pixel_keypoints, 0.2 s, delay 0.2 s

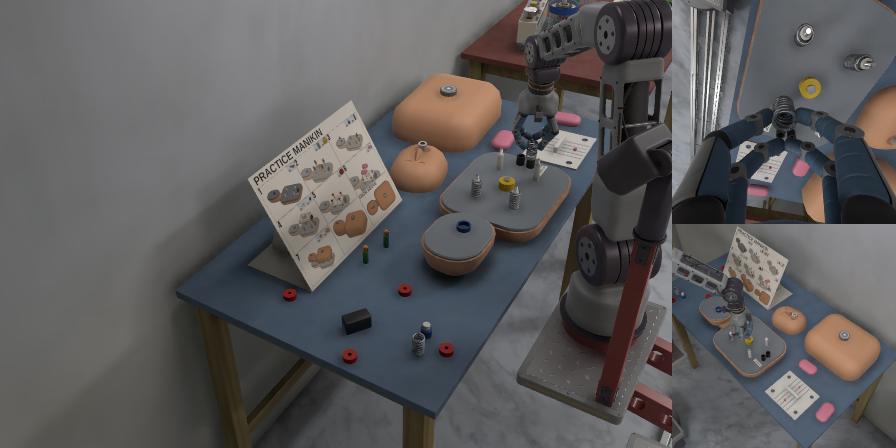R 491 -209 1785, 7 73 67, -98 -8 18, 21, tips 19 -18 147, 18 19 147, -18 7 142, -18 -6 142. Base. Camera 1108, -5 -80 -60

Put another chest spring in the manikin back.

R708313524708373524697371522t500513495i500482493m500496498r500504498 B500500500
